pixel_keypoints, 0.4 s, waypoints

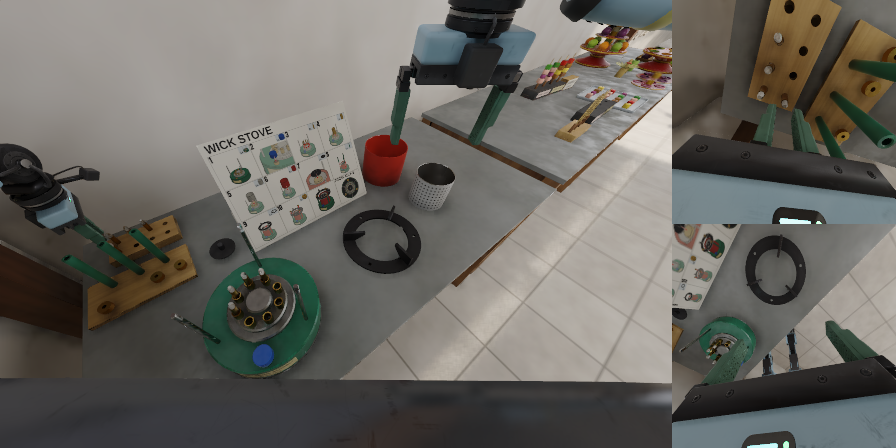R 149 -133 333, 0 64 77, 100 0 0, 110. L -591 28 554, 0 64 77, 70 55 -46, 23. Base. Camera 544, 0 -64 -77

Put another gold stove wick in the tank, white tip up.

R637208499 L233484567277538557273523555 B500500500
